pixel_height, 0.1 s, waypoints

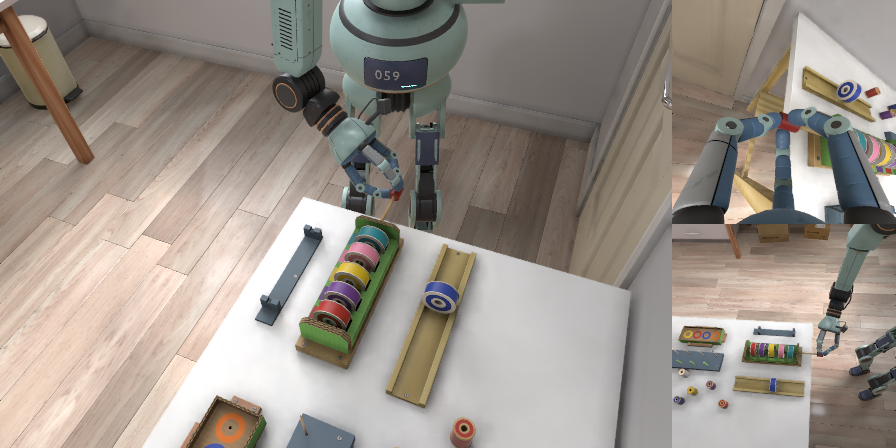R 64 703 686, 66 53 -53, -57 -10 -81, 12, tips 0 -12 144, 13 6 145, -14 7 146. Camera 757, -5 76 65, 100 6 0

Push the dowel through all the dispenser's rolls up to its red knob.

R392185055500501500488t500505498i485496492m514498494
